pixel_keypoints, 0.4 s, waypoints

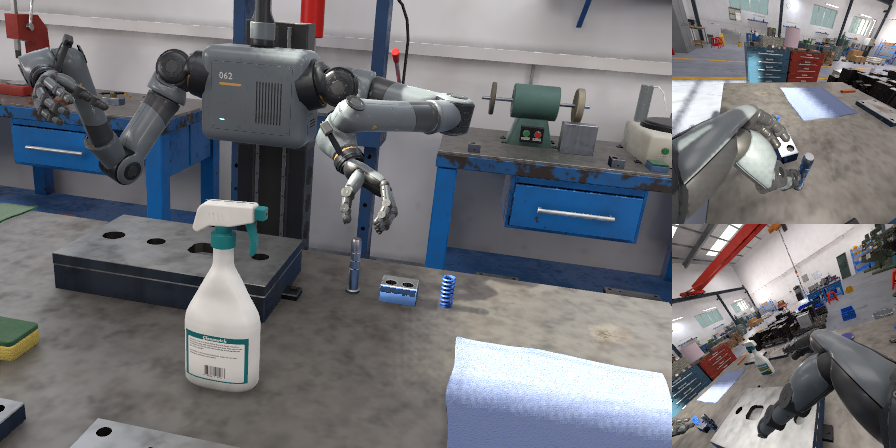R -497 -235 1209, 85 52 -10, -22 17 -96, 96, tips 17 -13 122, 29 106 124, 6 107 125, -18 107 121. L 53 -10 1196, -23 89 -40, -96 -14 23, 44, tips 17 -16 123, 26 -77 124, 6 -77 124, -15 -77 121. Camera 507, 7 -94 -32

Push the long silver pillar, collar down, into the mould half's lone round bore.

R201277501266322500230321501 L532453490502530491537538489t500500500i500500500m500500500r500500500
